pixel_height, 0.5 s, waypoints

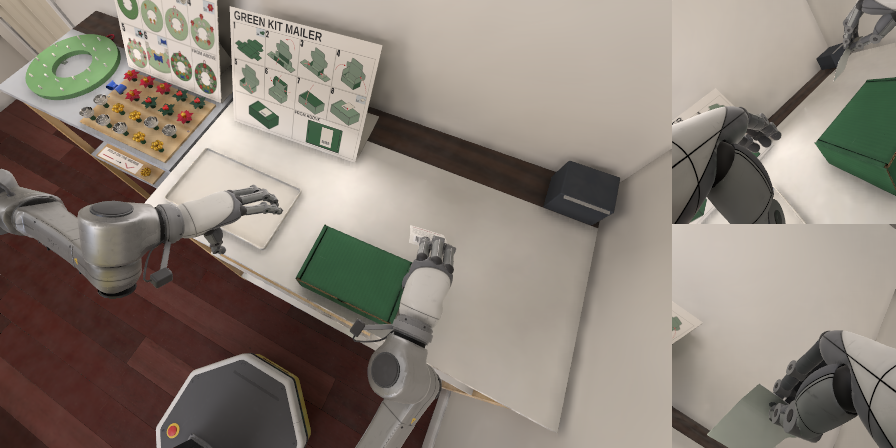R 152 548 197, 35 52 78, 21 -85 48, 0, tips 18 45 133, 25 56 135, 7 57 135, -11 54 130. L -201 558 241, 22 97 10, -77 24 -59, 104, tips 8 20 127, 25 -122 129, 7 -123 129, -11 -123 125. Base. Camera 728, -4 91 41, 100 4 0

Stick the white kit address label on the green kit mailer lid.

R379270168512514494501t496512495i498493497m499495498r500500500 L292251151484504494500t500500500i500500500m500501500r500501500 B500500500
